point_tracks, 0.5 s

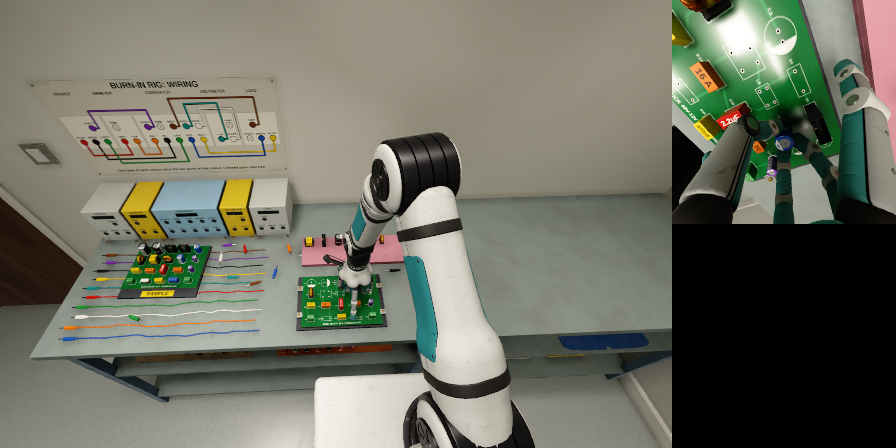R 62 216 977, 0 66 75, 98 -16 14, 17, tips 0 -15 146, 89 -29 145, 10 14 147, -10 14 146, -95 -31 143. Base. Camera 921, 0 -66 -75
0: (355.5, 268.1, 0.887)
1: (348.3, 288.9, 0.974)
2: (359.0, 286.8, 0.980)
3: (0.000, -0.015, 0.146)
4: (0.089, -0.029, 0.145)
5: (0.010, 0.014, 0.147)
6: (-0.010, 0.014, 0.146)
7: (-0.095, -0.031, 0.143)
base: (0.000, 0.000, 0.000)

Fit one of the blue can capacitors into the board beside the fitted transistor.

0: (355.6, 269.0, 0.892)
1: (350.4, 289.2, 0.980)
2: (356.9, 287.9, 0.984)
3: (0.000, -0.013, 0.144)
5: (0.008, 0.011, 0.144)
6: (-0.008, 0.011, 0.144)
7: (-0.096, -0.032, 0.142)
